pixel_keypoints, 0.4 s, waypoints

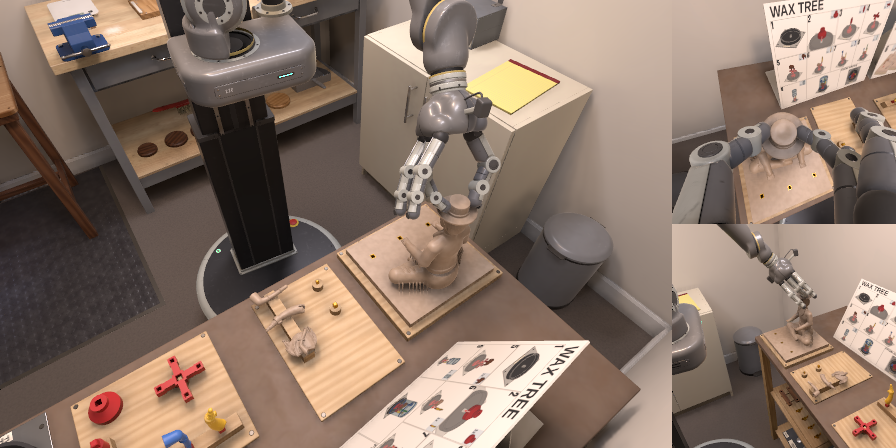R 209 -44 710, 13 98 14, -97 16 -18, 32, tips 0 -30 176, 30 95 176, 0 26 178, -30 95 176. Camera 774, -1 -65 -76

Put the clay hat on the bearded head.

R613358507629461505609466509t500506499i500500500m500492498r500500500
